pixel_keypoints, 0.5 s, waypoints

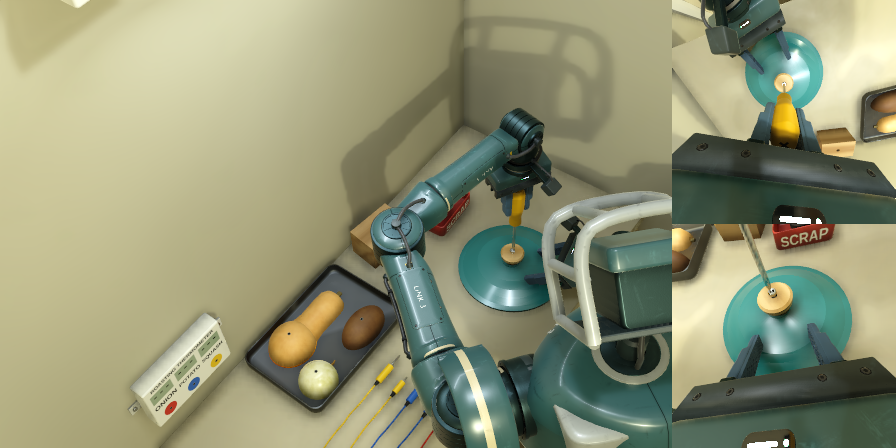R 413 85 1805, -58 17 80, 48 -72 50, 64. L 345 -35 1691, 11 61 78, -93 35 -14, 27. Base. Camera 1552, -11 -61 -78

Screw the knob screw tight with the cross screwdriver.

R746551502692586502707541502 L680412505674479504679470505
